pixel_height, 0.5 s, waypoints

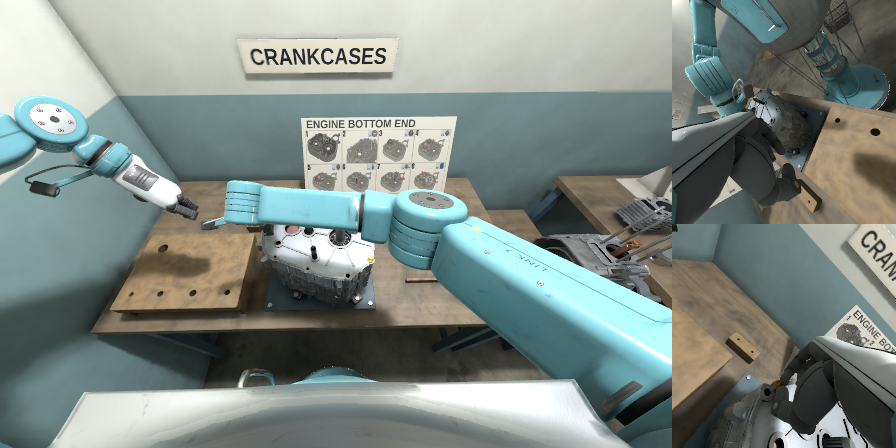R -167 470 356, -1 100 -1, -4 1 100, 1, tips 15 34 107, 19 55 109, 6 45 63. L -340 381 323, -6 96 26, -94 -14 30, 8, tips 17 -31 107, 18 -64 108, 6 -44 74. Base. Camera 653, 0 79 61, 100 0 0

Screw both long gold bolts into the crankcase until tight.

R272226181501517500499t504514492i503485490m500500500 L182213271t500500500i499500500m500500500 B500500500
